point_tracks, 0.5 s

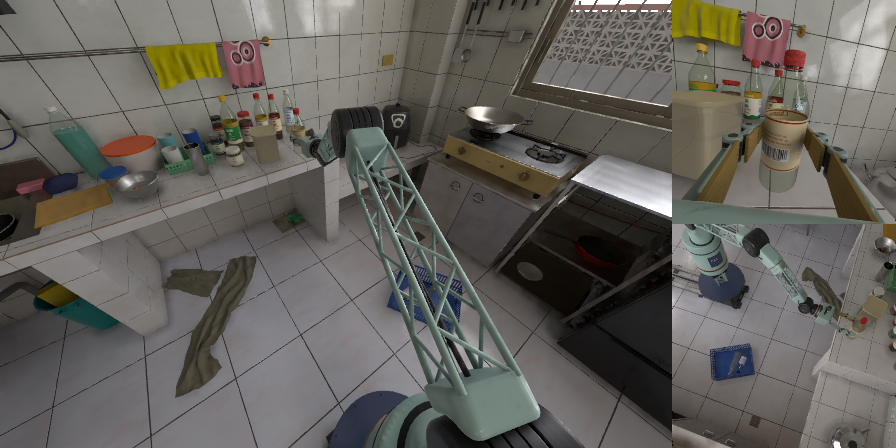R -207 -507 1278, -48 -55 69, 88 -34 34, 77. Base. Head -4 44. Camera 1450, 0 -72 -69
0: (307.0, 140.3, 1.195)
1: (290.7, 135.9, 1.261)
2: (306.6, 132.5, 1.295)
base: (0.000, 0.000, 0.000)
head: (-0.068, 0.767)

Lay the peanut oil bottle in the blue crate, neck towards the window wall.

0: (320.2, 150.9, 1.102)
1: (302.2, 145.8, 1.169)
2: (318.0, 142.1, 1.201)
